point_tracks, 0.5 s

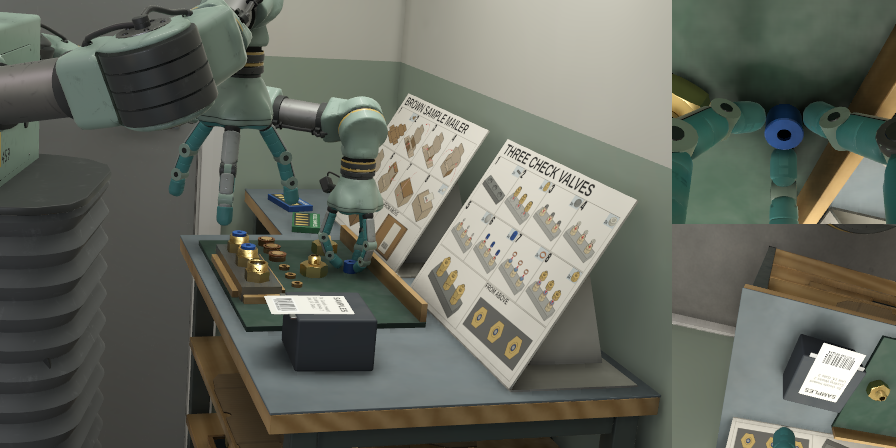R -126 -32 1351, -8 97 25, 0 -25 97, 142, tips 0 -82 147, 71 41 147, -71 41 147. L 26 63 1934, -7 97 25, 43 -19 88, 28, tips 0 22 146, 19 -11 147, -18 -11 147. Base. Camera 572, 7 -97 -25
0: (235.6, 97.6, 1.321)
1: (223.8, 212.5, 1.273)
2: (235.9, 181.9, 1.430)
3: (0.000, -0.082, 0.147)
4: (0.071, 0.041, 0.147)
5: (-0.071, 0.041, 0.147)
10: (355.2, 191.7, 1.904)
11: (355.9, 256.3, 1.955)
12: (344.3, 262.5, 1.913)
13: (0.000, 0.022, 0.146)
14: (0.019, -0.011, 0.147)
15: (-0.018, -0.011, 0.147)
base: (0.000, 0.000, 0.000)

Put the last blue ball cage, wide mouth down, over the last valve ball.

0: (235.5, 97.5, 1.322)
1: (223.7, 212.5, 1.273)
2: (235.8, 181.9, 1.430)
10: (355.2, 191.6, 1.904)
11: (353.3, 257.6, 1.945)
12: (346.9, 261.0, 1.922)
13: (0.000, 0.016, 0.145)
14: (0.010, -0.006, 0.144)
15: (-0.009, -0.006, 0.144)
